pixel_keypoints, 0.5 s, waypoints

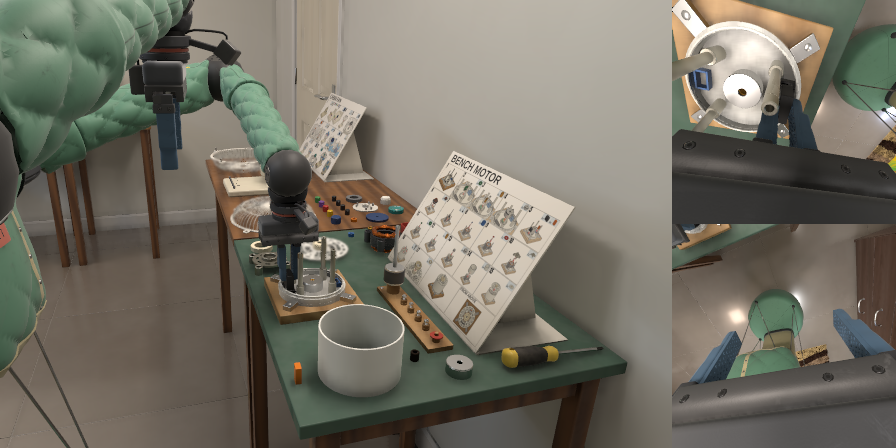R -228 -103 744, -3 94 35, 22 35 -91, 110. L -95 99 1076, -3 93 35, -95 8 -29, 13. Camera 540, 3 -94 -35

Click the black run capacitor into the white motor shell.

R329255500 L452497504447580505457578502
